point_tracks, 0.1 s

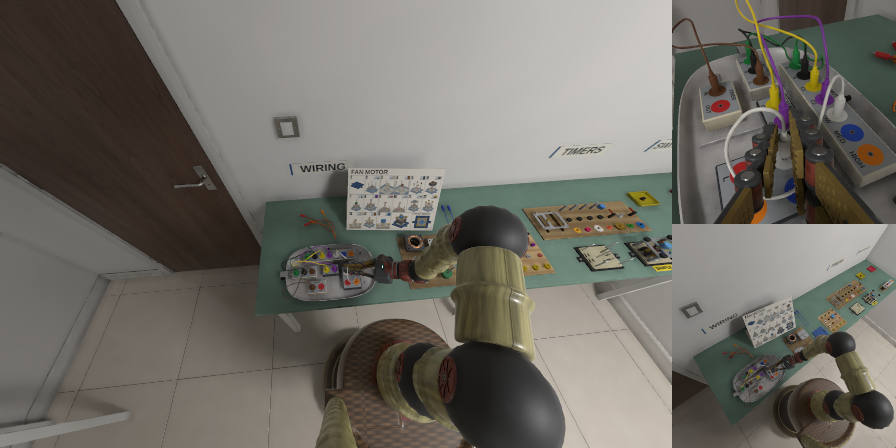R 54 182 914, -86 7 51, 25 -81 54, 10. Base. Camera 937, 0 -56 -83
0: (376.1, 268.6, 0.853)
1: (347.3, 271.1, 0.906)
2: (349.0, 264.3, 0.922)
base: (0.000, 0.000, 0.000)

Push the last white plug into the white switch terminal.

0: (375.7, 269.3, 0.858)
1: (347.3, 271.2, 0.912)
2: (348.6, 265.6, 0.926)
